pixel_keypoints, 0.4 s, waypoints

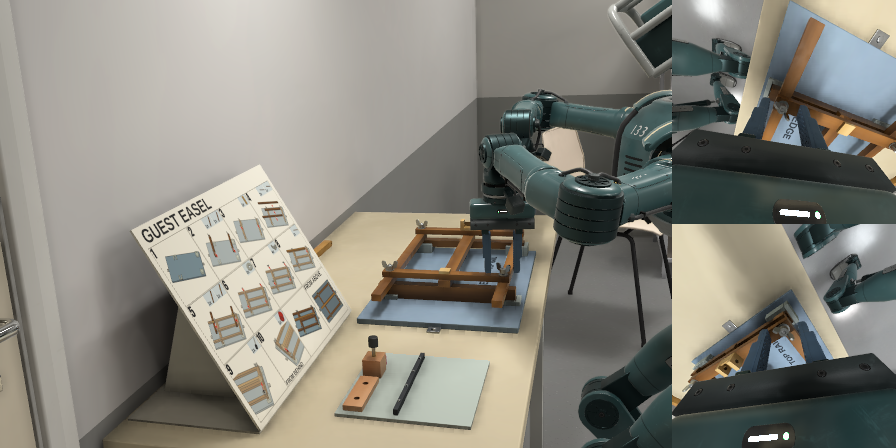R 392 -6 1718, 6 97 25, 78 11 -62, 39. L 300 75 1446, 6 96 26, -99 2 16, 39. Base. Camera 1323, -6 -96 -26

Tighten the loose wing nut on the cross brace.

R680413500676494493685495507 L663464500658560499670561502 B500500500
